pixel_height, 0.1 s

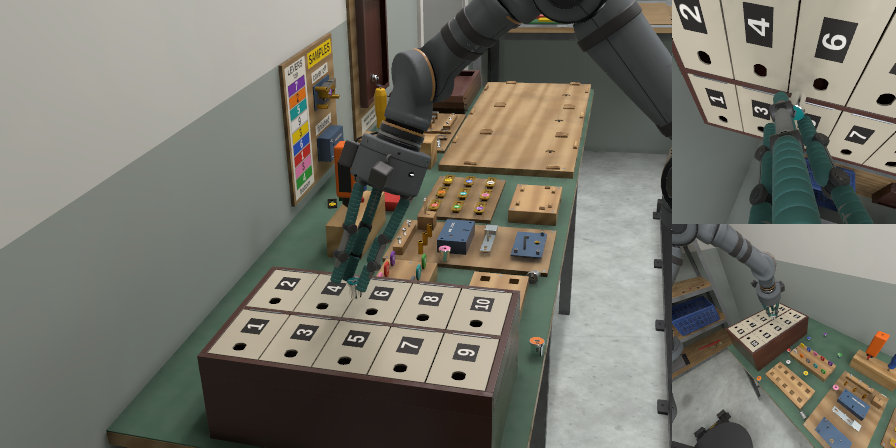R -15 559 1052, -39 89 -24, 77 46 45, 28. Base. Camera 755, -3 41 91, 100 6 0

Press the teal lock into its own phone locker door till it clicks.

R309284201500498501498 B500500500
